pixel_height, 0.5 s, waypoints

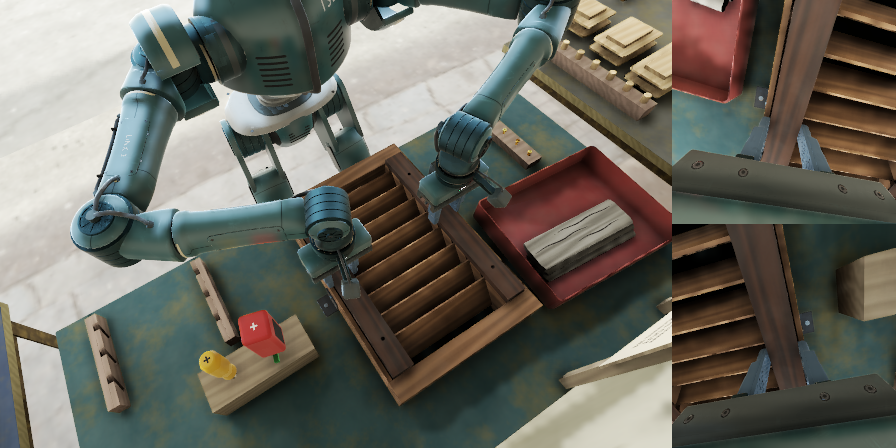R -46 658 268, 1 100 -1, -86 0 -51, 39. L 156 658 391, 1 100 -1, -86 1 -51, 39. Base. Camera 743, -7 87 49, 100 8 0

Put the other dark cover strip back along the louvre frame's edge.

R338274081501500502461 L445210081502500501490 B500500500
